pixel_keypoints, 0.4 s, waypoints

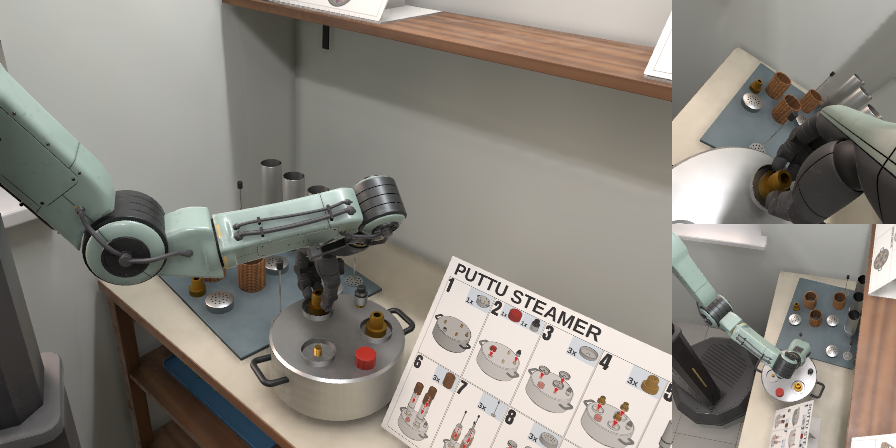R -29 125 1029, -3 87 49, -53 -43 73, 24, tips 19 35 149, 31 78 150, 8 77 150, -14 48 80. Base. Camera 752, 3 -87 -49

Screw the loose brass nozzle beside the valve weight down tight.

R483517500488614500476595499t500500500i501499500m500500500r500500500 B500500500
